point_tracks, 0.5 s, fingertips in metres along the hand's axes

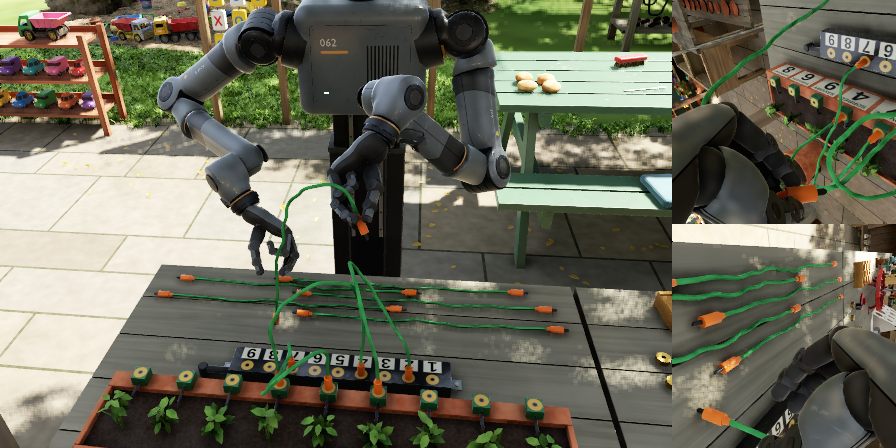R -137 95 1214, -2 99 -13, 98 4 19, 30, tips 17 23 123, 26 70 124, 6 70 125, -13 40 67. L 38 -11 933, 6 88 -47, 89 -27 -38, 3, tips 16 -34 123, 24 -58 125, 6 -51 125, -14 -43 56. Base. Camera 879, -4 -83 -56
0: (272.4, 212.0, 1.229)
1: (258.7, 267.4, 1.209)
2: (282.3, 268.0, 1.218)
3 thumb: (0.017, 0.023, 0.123)
4 index: (0.026, 0.070, 0.124)
5 middle: (0.006, 0.070, 0.125)
6 ring: (-0.013, 0.040, 0.067)
10: (352.4, 155.7, 0.990)
11: (364.7, 214.0, 0.929)
12: (351.8, 217.9, 0.937)
13 thumb: (0.016, -0.034, 0.123)
14 index: (0.024, -0.058, 0.125)
15 middle: (0.006, -0.051, 0.125)
16 ring: (-0.014, -0.043, 0.056)
base: (0.000, 0.000, 0.000)

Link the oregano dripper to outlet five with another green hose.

0: (277.1, 215.0, 1.219)
1: (263.2, 270.9, 1.198)
2: (287.0, 271.6, 1.208)
3 thumb: (0.017, 0.023, 0.124)
4 index: (0.025, 0.070, 0.124)
5 middle: (0.006, 0.070, 0.124)
10: (352.6, 155.7, 0.990)
11: (363.8, 214.3, 0.929)
12: (352.8, 217.7, 0.937)
13 thumb: (0.018, -0.054, 0.116)
14 index: (0.023, -0.047, 0.121)
15 middle: (0.006, -0.042, 0.120)
16 ring: (-0.013, -0.043, 0.056)
